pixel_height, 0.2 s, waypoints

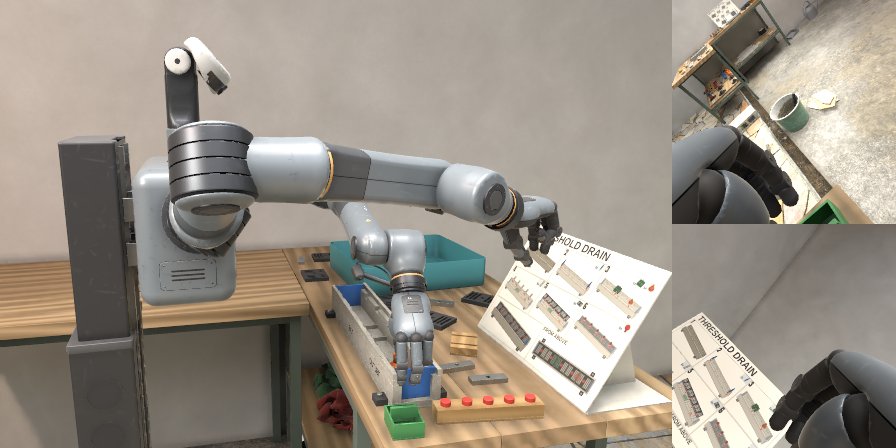R 320 237 878, 38 87 32, 67 -50 55, 19, tips 17 29 124, 25 65 125, 6 64 124, -13 40 67. L 120 458 891, 0 100 -2, -8 2 100, 20, tips 17 -29 123, 25 -65 124, 6 -66 124, -13 -40 67. Base. Camera 565, 0 21 98, 100 0 0

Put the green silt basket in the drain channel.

R531250328500500500501t500500500i500499500m500499500r500500500 L403382089500501500492t501493498i500503499m500504499r500500499 B500500500
